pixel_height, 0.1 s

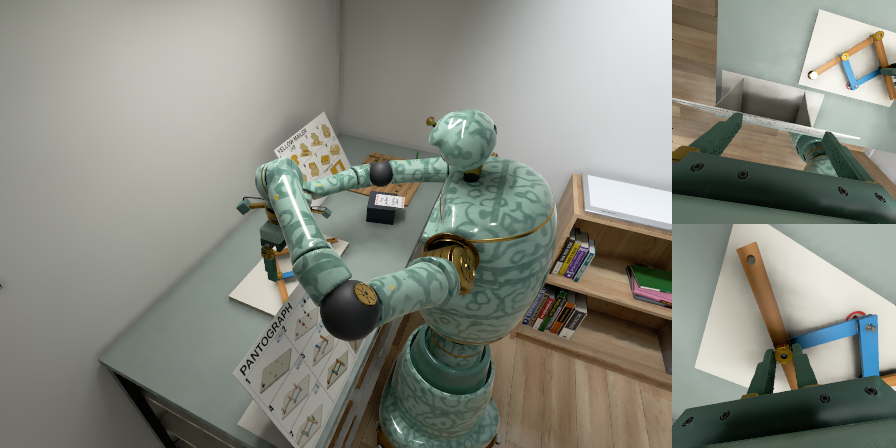R -108 874 975, 0 100 0, 25 0 -97, 24. L -106 592 609, 0 100 0, 43 0 90, 110. Base. Camera 937, 0 63 78, 100 -1 0

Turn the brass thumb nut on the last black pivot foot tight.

R303242063500512500515 L286257345 B500500500
